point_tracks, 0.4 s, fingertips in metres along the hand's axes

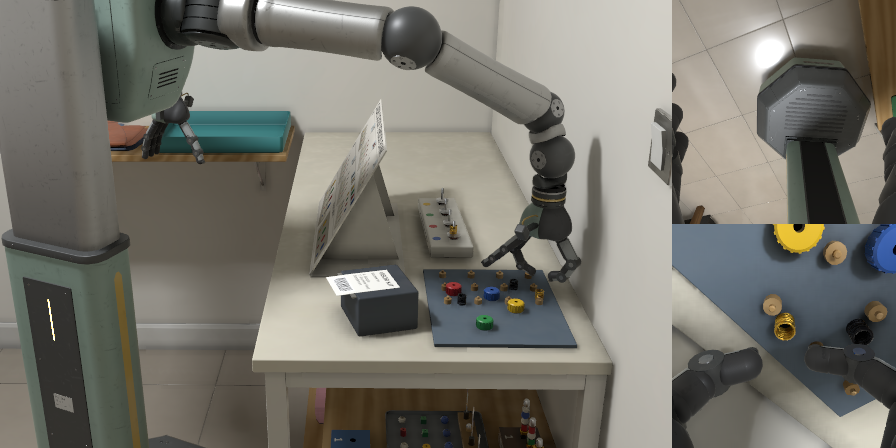R 379 98 1546, 1 93 37, -78 -22 58, 24, tips 0 -22 129, 23 103 129, 0 20 131, -23 103 129. L -402 -174 2090, 1 93 37, 90 16 -41, 126, tips 0 76 145, 23 -74 147, 0 -74 147, -23 -74 147. Base. Camera 721, -1 -93 -37
0: (545.8, 215.7, 1.502)
1: (551.6, 279.5, 1.533)
2: (529.4, 273.2, 1.559)
3 thumb: (0.000, -0.022, 0.129)
4 index: (0.023, 0.103, 0.129)
5 middle: (0.000, 0.020, 0.131)
6 ring: (-0.023, 0.103, 0.129)
10: (169.9, 105.9, 2.046)
11: (198.1, 156.7, 2.060)
12: (150.1, 149.6, 2.120)
13 thumb: (0.000, 0.076, 0.145)
14 index: (0.023, -0.074, 0.147)
15 middle: (0.000, -0.074, 0.147)
16 ring: (-0.023, -0.074, 0.147)
base: (0.000, 0.000, 0.000)

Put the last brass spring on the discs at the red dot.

0: (544.2, 222.1, 1.508)
1: (550.2, 285.5, 1.540)
2: (527.8, 279.1, 1.566)
3 thumb: (0.000, -0.023, 0.129)
4 index: (0.023, 0.102, 0.130)
10: (169.9, 105.9, 2.046)
11: (198.1, 156.7, 2.060)
12: (150.0, 149.6, 2.120)
